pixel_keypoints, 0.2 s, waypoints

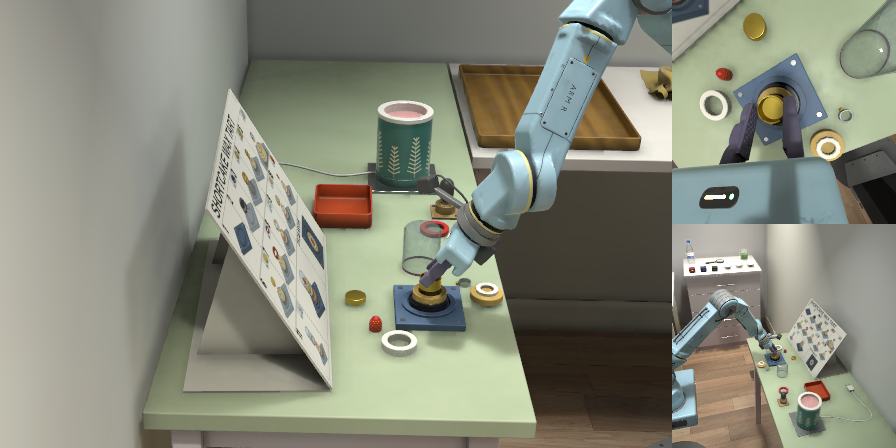R 144 63 1452, -56 63 54, 33 -43 84, 30. Camera 782, 1 -89 -46

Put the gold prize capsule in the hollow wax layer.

R650489501593577503600556500
